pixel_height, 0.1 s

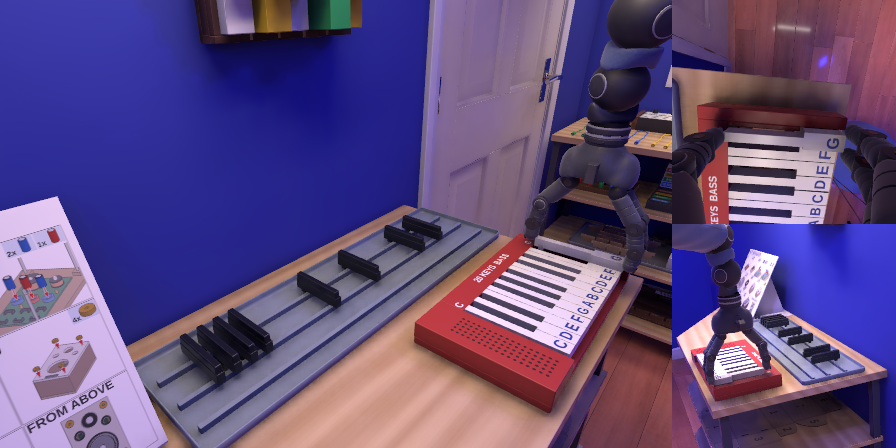R 416 368 673, 0 100 0, 75 0 -67, 139, tips 0 -81 178, 15 81 179, -15 80 179. Base. Camera 438, -1 43 90, 100 3 0

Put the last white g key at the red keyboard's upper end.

R579242069500500500485t500509502i500493502m500493502 B500500500
